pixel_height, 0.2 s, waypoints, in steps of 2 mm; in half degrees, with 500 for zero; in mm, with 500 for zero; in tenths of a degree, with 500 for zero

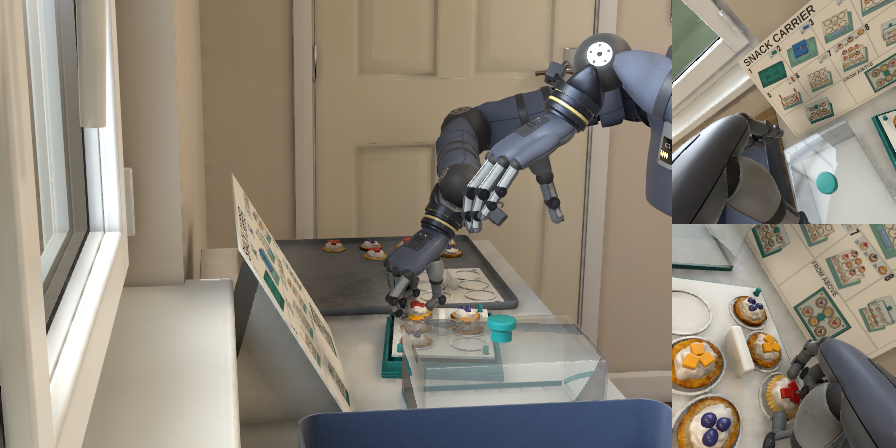R 125 597 1676, 0 100 1, -79 0 -61, 25, tips 16 20 107, 17 74 107, 6 45 64, -10 42 57, -22 41 52. L 225 359 1381, 0 100 0, 97 0 22, 96, tips 15 12 123, 21 -106 124, 4 -106 125, -13 -107 122, -28 -104 102. Base. Camera 1411, 0 26 97, 100 0 0

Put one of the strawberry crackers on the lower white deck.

R415317405500500500502t499498500i500502500m500500500r500499500l501499501 L513216526 B500500500
